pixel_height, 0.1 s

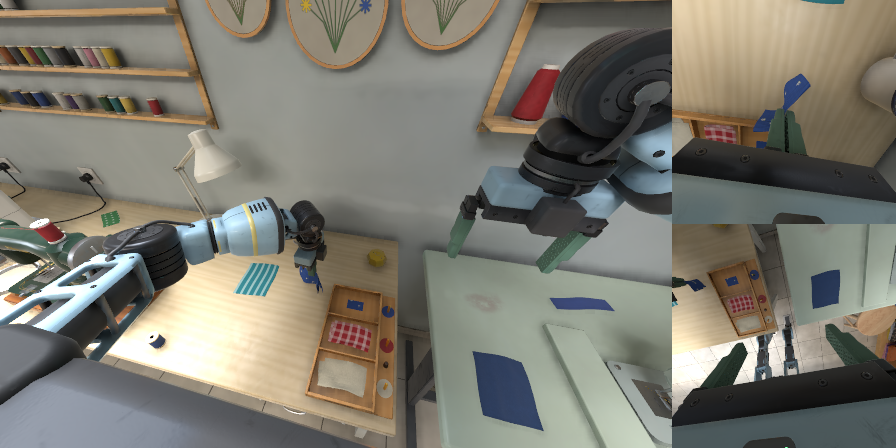R 231 239 213, 0 100 0, 97 0 -23, 110. L -73 557 432, -1 100 0, 29 0 96, 2. Base. Camera 652, 0 65 76, 100 0 0

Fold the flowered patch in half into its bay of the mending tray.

R498254412 L326269104500497500501 B500500500
